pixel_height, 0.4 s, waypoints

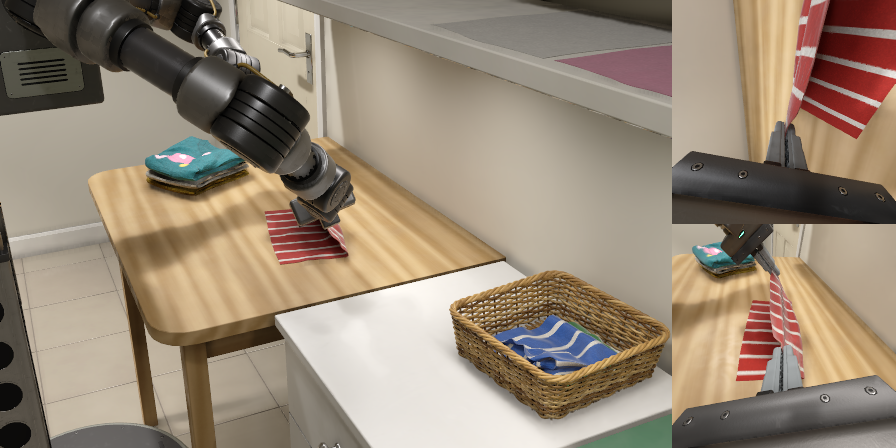R -43 578 1376, -7 50 86, 92 -30 25, 2. L -107 584 1639, 62 75 24, -75 65 -11, 2. Camera 691, -1 40 91, 100 2 0

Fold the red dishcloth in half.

R303222088499494495498 L283175089497502493498
